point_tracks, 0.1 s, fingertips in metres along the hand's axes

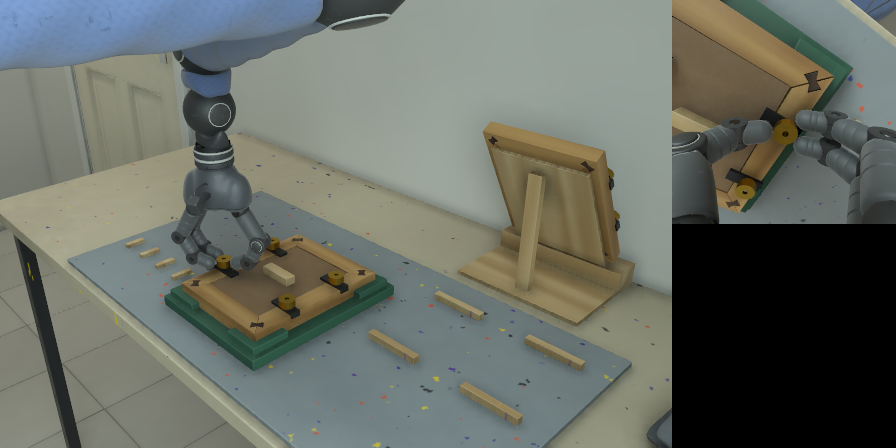R -182 67 1117, 2 90 44, -94 -14 31, 22, tips 0 -23 159, 15 21 160, -15 22 160. Base. Camera 614, -1 -90 -44
0: (217.4, 197.2, 1.064)
1: (235.6, 265.9, 1.110)
2: (212.8, 261.8, 1.124)
3 thumb: (0.000, -0.023, 0.159)
4 index: (0.015, 0.021, 0.160)
5 middle: (-0.015, 0.022, 0.160)
base: (0.000, 0.000, 0.000)

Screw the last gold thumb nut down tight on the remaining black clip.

0: (218.0, 197.2, 1.064)
1: (237.5, 263.1, 1.119)
2: (211.5, 264.5, 1.116)
3 thumb: (0.000, -0.024, 0.159)
